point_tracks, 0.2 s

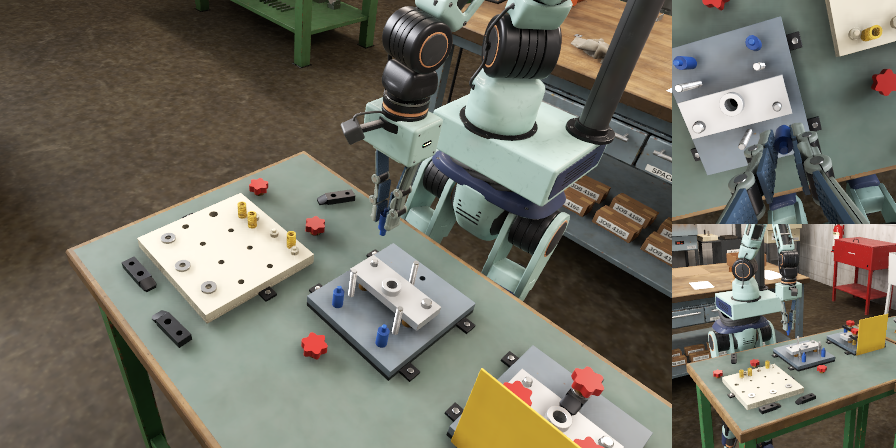R 81 -18 847, -8 76 64, -67 -52 53, 17. Base. Camera 1543, 7 -76 -65
0: (396.8, 147.7, 0.770)
1: (393.8, 217.6, 0.838)
2: (377.3, 206.1, 0.857)
base: (0.000, 0.000, 0.000)

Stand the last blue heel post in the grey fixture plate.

0: (430.5, 150.7, 0.764)
1: (421.4, 218.1, 0.837)
2: (411.9, 211.7, 0.847)
